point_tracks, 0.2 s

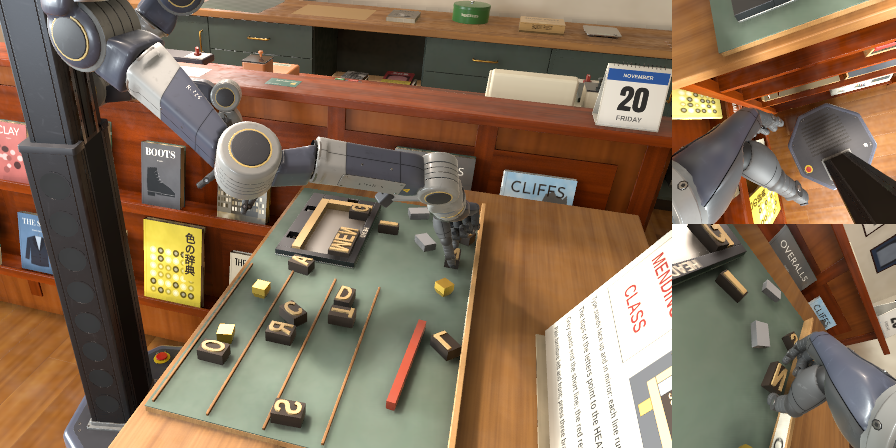R 225 51 1118, 23 86 45, 27 -50 82, 32, tips 15 14 124, 15 79 125, 6 44 74, -10 40 66, -22 39 59. L -267 -65 1383, -56 79 25, -82 -50 -27, 96, tips 15 12 123, 21 -106 124, 4 -106 125, -13 -107 122, -28 -104 102. Base. Camera 645, 3 -86 -51
0: (443.5, 194.3, 1.063)
1: (450.8, 257.2, 1.096)
2: (453.8, 242.5, 1.139)
3: (0.015, 0.014, 0.124)
4: (0.015, 0.079, 0.125)
5: (0.006, 0.044, 0.074)
6: (-0.010, 0.040, 0.066)
7: (-0.022, 0.039, 0.059)
10: (248.7, 154.0, 1.353)
11: (200.6, 183.0, 1.368)
12: (243.5, 207.9, 1.399)
13: (0.015, 0.012, 0.123)
14: (0.021, -0.106, 0.124)
15: (0.004, -0.106, 0.125)
16: (-0.013, -0.107, 0.122)
17: (-0.028, -0.104, 0.102)
base: (0.000, 0.000, 0.000)

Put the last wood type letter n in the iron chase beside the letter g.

0: (443.5, 196.0, 1.064)
1: (450.9, 258.8, 1.097)
2: (453.8, 244.0, 1.140)
5: (0.006, 0.044, 0.073)
10: (248.7, 154.0, 1.354)
11: (200.7, 183.0, 1.368)
12: (243.6, 207.8, 1.399)
